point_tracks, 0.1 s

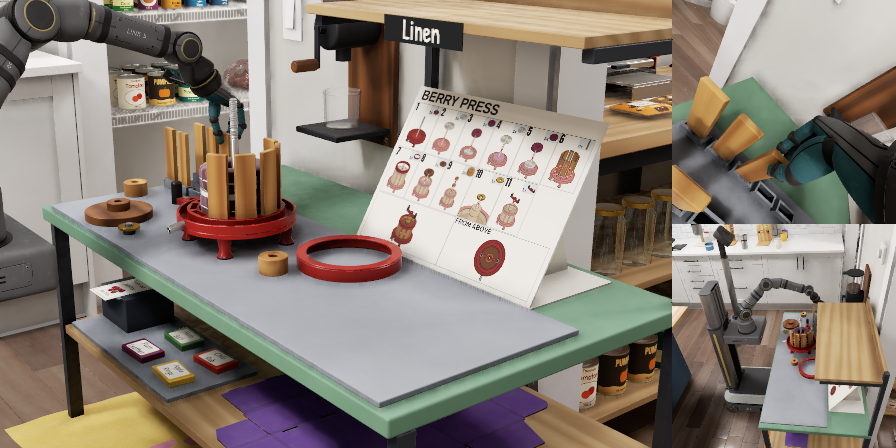R -224 -176 1994, -3 96 28, 80 -15 58, 7, tips 13 27 105, 18 46 106, 3 47 105. Base. Camera 558, 0 -95 -30
0: (225.1, 77.9, 1.960)
1: (219.7, 137.4, 1.986)
2: (231.1, 136.1, 2.002)
3: (0.013, 0.027, 0.105)
4: (0.018, 0.046, 0.106)
5: (0.003, 0.047, 0.105)
base: (0.000, 0.000, 0.000)

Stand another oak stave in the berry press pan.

0: (225.1, 74.9, 1.958)
1: (221.1, 134.4, 1.986)
2: (229.6, 133.5, 1.997)
3: (0.013, 0.034, 0.103)
4: (0.018, 0.042, 0.105)
5: (0.003, 0.046, 0.106)
